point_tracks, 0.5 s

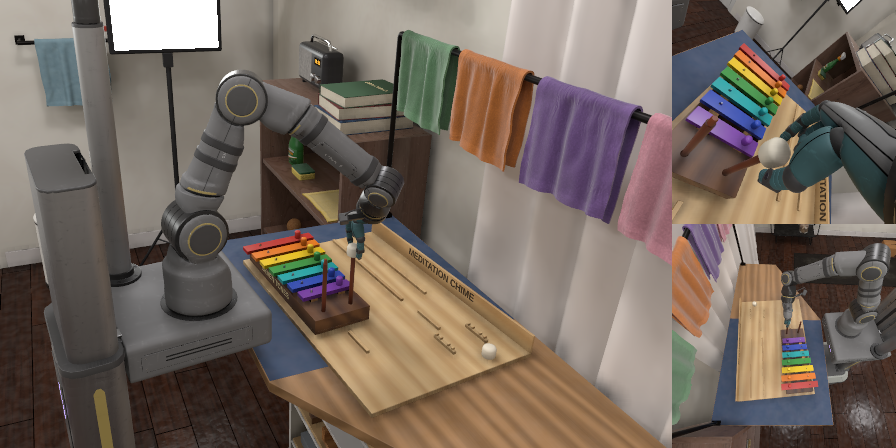R 41 54 1362, -4 90 44, -30 -43 85, 26, tips 12 13 104, 12 66 105, 5 37 59. Base. Camera 838, 4 -90 -44
0: (356.7, 197.2, 1.309)
1: (357.3, 252.5, 1.343)
2: (350.4, 242.7, 1.382)
3: (0.012, 0.013, 0.104)
4: (0.012, 0.066, 0.105)
5: (0.005, 0.037, 0.059)
base: (0.000, 0.000, 0.000)

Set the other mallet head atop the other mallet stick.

0: (358.5, 188.8, 1.299)
1: (359.0, 244.9, 1.332)
2: (352.2, 235.2, 1.371)
3: (0.013, 0.013, 0.104)
4: (0.013, 0.065, 0.105)
5: (0.005, 0.037, 0.062)
